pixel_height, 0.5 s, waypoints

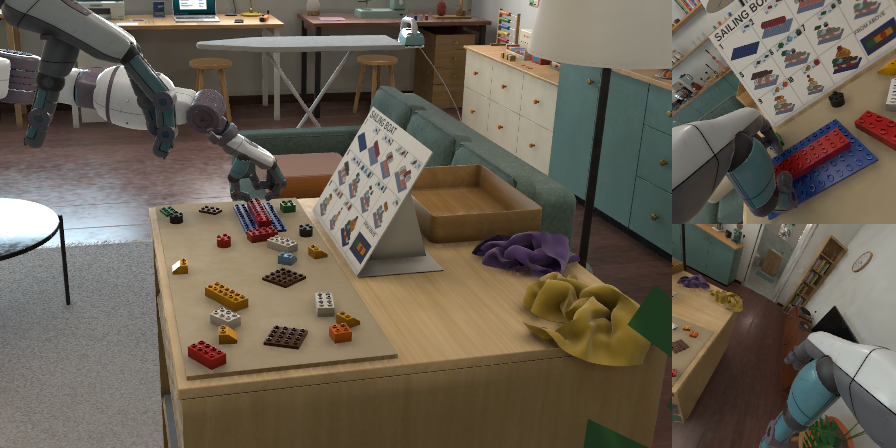R -259 251 953, -1 100 0, 100 1 -1, 119, tips 21 -14 152, 30 130 154, 6 130 155. L -179 691 2033, -1 100 2, -96 -1 -26, 19, tips 24 -31 133, 25 -86 136, 8 -54 91. Base. Camera 736, 1 35 94, 100 -2 0

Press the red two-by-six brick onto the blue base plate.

R098135485t500500500 L256200044500500500488t500490500i501507500m500499501 B500500500
